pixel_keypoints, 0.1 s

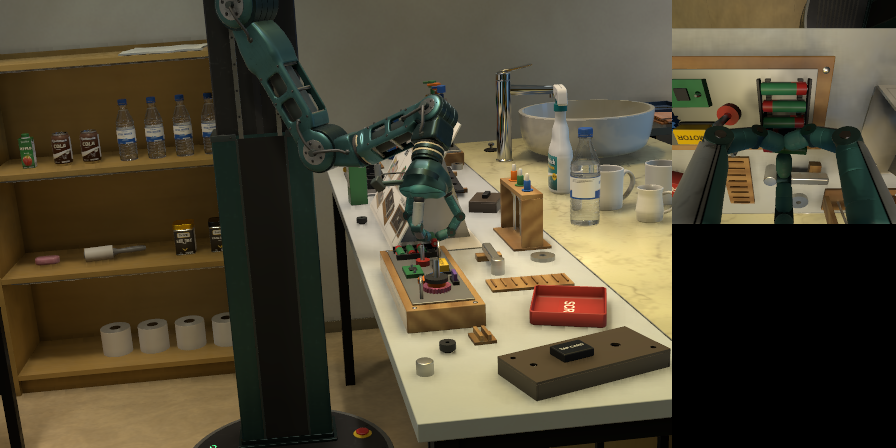R 176 33 1690, 6 96 26, 43 -27 86, 9, tips 0 -8 133, 7 4 135, -19 11 137. Base. Camera 1373, -7 -96 -26

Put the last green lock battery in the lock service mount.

R588435501589528503593523498t500500500i495497496m508496495 B500500500
